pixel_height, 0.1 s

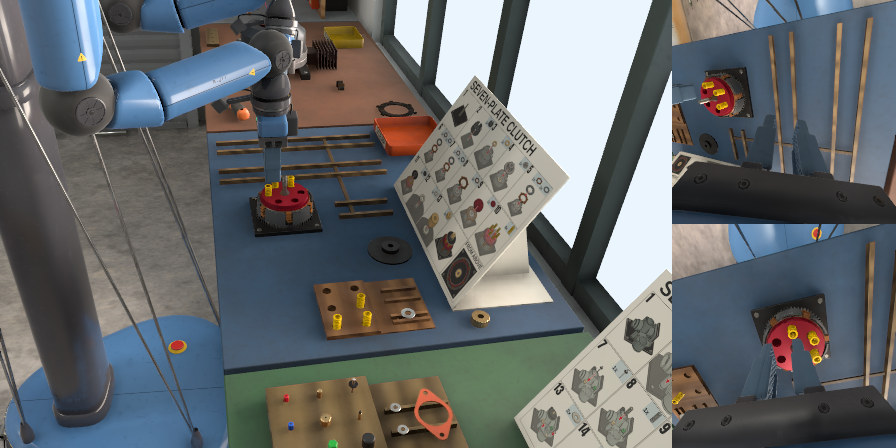R -92 585 1008, 0 100 0, -16 0 99, 22. L -99 534 1238, -3 94 -34, 7 34 94, 24. Base. Camera 697, 3 57 82, 100 -4 0

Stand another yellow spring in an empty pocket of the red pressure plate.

R281174123499500500500 L277094163 B500500500
